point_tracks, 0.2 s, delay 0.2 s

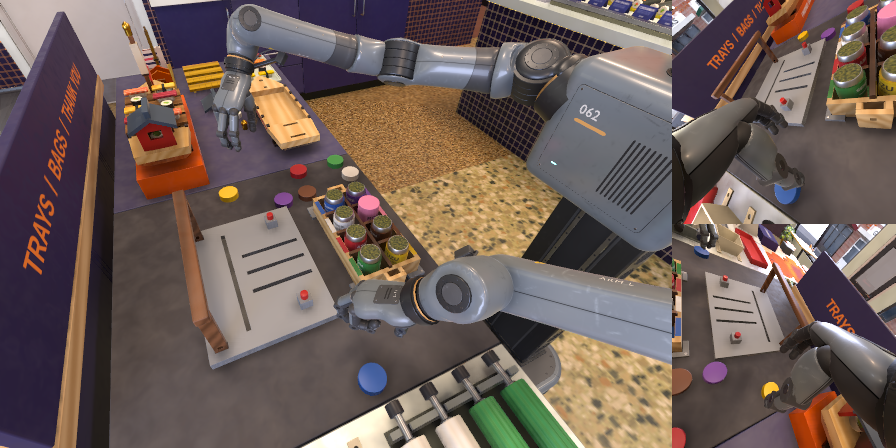R -223 -213 789, -1 69 72, -35 67 -65, 69, tips 17 4 124, 27 89 125, 6 89 124, -13 40 67. L 66 167 567, -1 68 73, 92 29 -26, 73, tips 17 -2 124, 28 -91 125, 6 -91 124, -13 -40 67. Base. Camera 620, 1 -69 -73
0: (231.3, 84.5, 0.702)
1: (251.8, 125.4, 0.818)
2: (232.1, 143.8, 0.760)
3: (0.017, 0.004, 0.124)
4: (0.027, 0.089, 0.125)
5: (0.006, 0.089, 0.124)
6: (-0.013, 0.040, 0.067)
10: (380.9, 281.0, 0.480)
11: (399.2, 329.6, 0.555)
12: (347.9, 309.8, 0.579)
13: (0.017, -0.002, 0.124)
14: (0.028, -0.091, 0.125)
15: (0.006, -0.091, 0.124)
16: (-0.013, -0.040, 0.067)
base: (0.000, 0.000, 0.000)

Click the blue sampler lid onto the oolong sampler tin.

0: (231.3, 84.6, 0.702)
1: (251.8, 125.5, 0.818)
2: (232.0, 143.9, 0.760)
10: (380.8, 332.4, 0.463)
11: (399.7, 375.8, 0.538)
12: (346.8, 353.5, 0.562)
13: (0.017, -0.001, 0.124)
14: (0.027, -0.091, 0.125)
16: (-0.013, -0.040, 0.066)
